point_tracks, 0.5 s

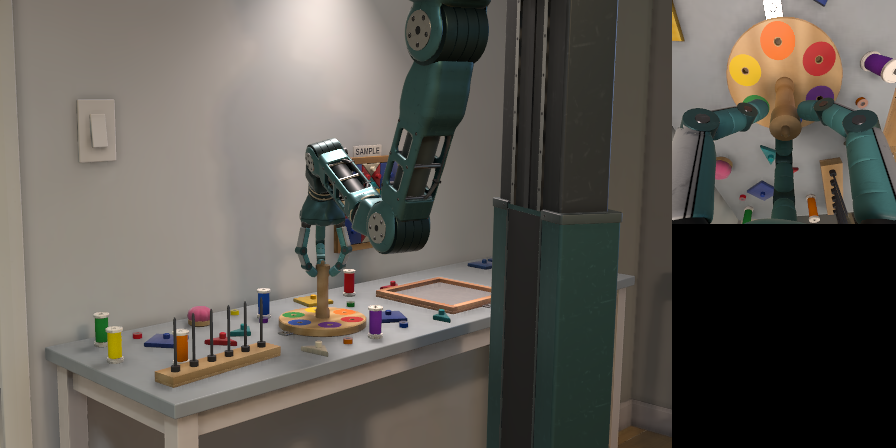R -28 90 1846, 0 99 14, 10 14 -98, 31, tips 0 -26 152, 21 12 152, -19 11 153. Base. Camera 481, 1 -99 -15
0: (321.4, 208.9, 1.829)
1: (320.3, 264.9, 1.871)
2: (322.3, 269.7, 1.821)
3: (0.000, -0.026, 0.152)
4: (0.021, 0.012, 0.152)
5: (-0.019, 0.011, 0.153)
base: (0.000, 0.000, 0.000)

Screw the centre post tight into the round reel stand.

0: (322.1, 209.1, 1.829)
1: (325.6, 266.4, 1.858)
2: (317.8, 268.5, 1.835)
3: (0.000, -0.010, 0.146)
4: (0.001, 0.001, 0.142)
5: (0.000, 0.000, 0.141)
